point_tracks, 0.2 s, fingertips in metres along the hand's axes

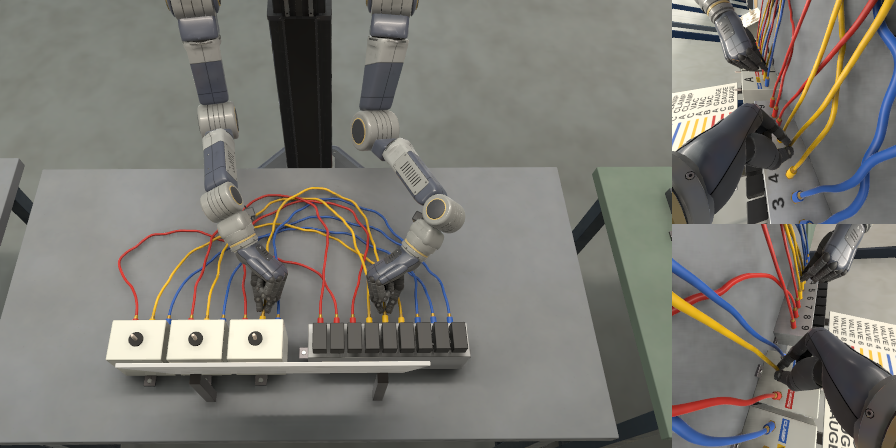R -151 174 1206, -16 96 23, 97 19 -15, 0, tips 14 38 125, 16 54 126, 6 45 63, -10 43 56, -22 42 51. L 103 176 1206, 1 95 30, 100 -3 6, 0, tips 15 -38 124, 16 -55 126, 6 -46 63, -10 -43 56, -22 -42 51. Base. Camera 1202, 0 -47 -88
0: (271.1, 251.3, 1.178)
1: (259.2, 304.2, 1.208)
2: (268.2, 306.2, 1.205)
3 thumb: (0.014, 0.038, 0.125)
4 index: (0.016, 0.054, 0.126)
5 middle: (0.006, 0.045, 0.063)
6 ring: (-0.010, 0.043, 0.056)
7 little: (-0.022, 0.042, 0.051)
10: (384.5, 253.2, 1.170)
11: (388.3, 306.3, 1.206)
12: (378.9, 306.7, 1.205)
13 thumb: (0.015, -0.038, 0.124)
14 index: (0.016, -0.055, 0.126)
15 middle: (0.006, -0.046, 0.063)
16 ring: (-0.010, -0.043, 0.056)
17 little: (-0.022, -0.042, 0.051)
base: (0.000, 0.000, 0.000)

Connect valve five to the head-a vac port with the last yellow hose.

0: (270.1, 256.3, 1.173)
1: (257.9, 309.4, 1.201)
2: (267.2, 311.5, 1.198)
3 thumb: (0.018, 0.067, 0.113)
4 index: (0.022, 0.025, 0.113)
6 ring: (-0.010, 0.044, 0.055)
7 little: (-0.021, 0.042, 0.051)
10: (384.7, 257.6, 1.164)
11: (388.6, 311.0, 1.200)
12: (379.2, 311.4, 1.199)
13 thumb: (0.017, -0.057, 0.117)
14 index: (0.020, -0.036, 0.117)
15 middle: (0.006, -0.045, 0.063)
17 little: (-0.021, -0.041, 0.051)
